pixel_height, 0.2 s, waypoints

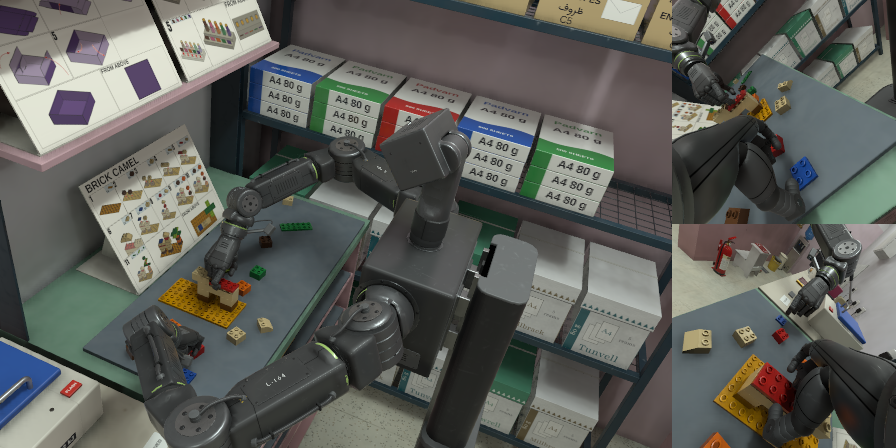R -136 937 1088, 0 100 0, -38 0 -93, 28, tips 13 11 90, 13 67 91, 5 36 62, -8 33 55, -18 33 50. L -177 969 854, 0 100 0, -39 0 -92, 26, tips 13 -13 91, 13 -66 91, 5 -36 62, -9 -34 55, -17 -33 50. Base. Camera 1024, 8 56 83, 99 -14 0

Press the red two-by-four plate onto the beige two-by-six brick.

R228273105500500500500t500500499i500500500r500500500l500500500 L186363056500500500501t500500500i500500500m500500499r500501500l500500500 B500500500
